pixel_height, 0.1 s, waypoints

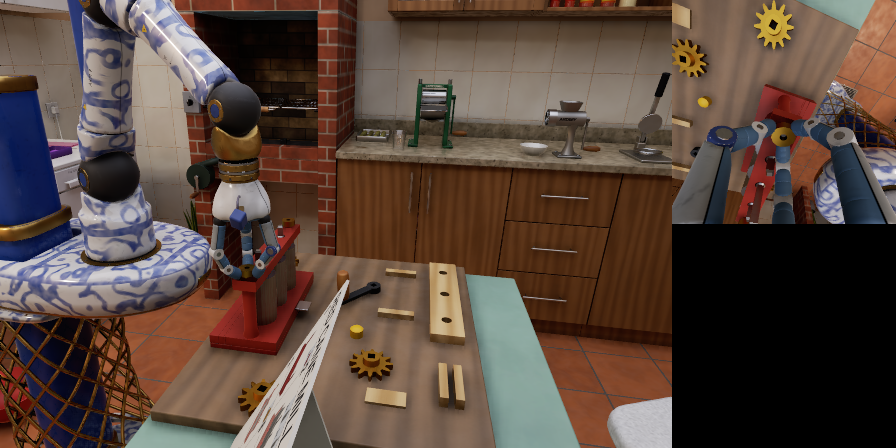R -141 323 657, 1 100 0, -93 1 36, 21, tips 0 -19 146, 15 9 146, -18 9 146. Base. Camera 496, 0 35 94, 100 -1 0

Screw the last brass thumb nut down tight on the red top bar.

R246266174500495500485t500503499i497499499m504498499 B499499501
